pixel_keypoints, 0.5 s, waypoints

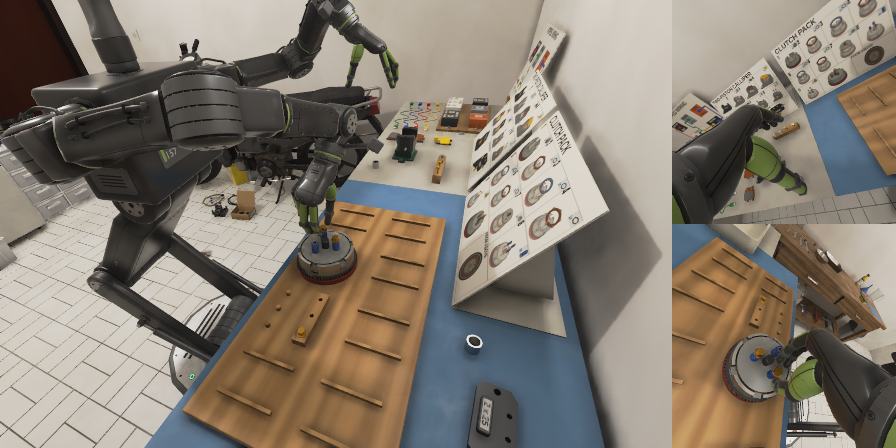R -31 2 668, 7 80 60, -59 52 -62, 23, tips 15 28 124, 23 65 125, 6 66 125, -10 40 66, -21 39 60. L 91 -374 801, 6 80 60, -97 -9 23, 96, tips 15 12 123, 21 -106 124, 4 -106 125, -13 -107 122, -28 -104 102. Base. Camera 505, -7 -80 -60

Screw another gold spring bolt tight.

R479428501480491507490507494t500499500m500500500l500500500 L533210500512290500555289500 B500500500
